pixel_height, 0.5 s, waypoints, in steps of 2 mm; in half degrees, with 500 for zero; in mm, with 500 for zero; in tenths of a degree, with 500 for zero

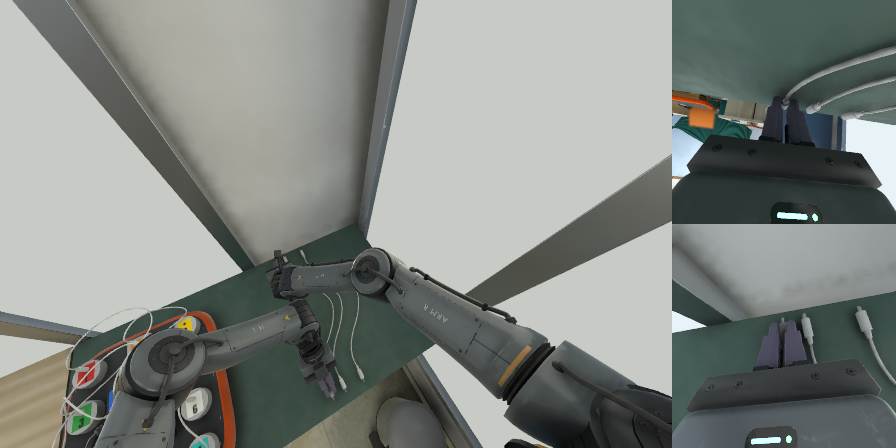R -230 821 381, -35 64 68, 89 0 46, 10. L -21 821 -18, 34 69 -64, 88 0 47, 10. Base. Camera 1670, 0 82 57, 100 0 0

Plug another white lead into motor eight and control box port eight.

R277261435500500500490 L328388435501500500490 B500500500
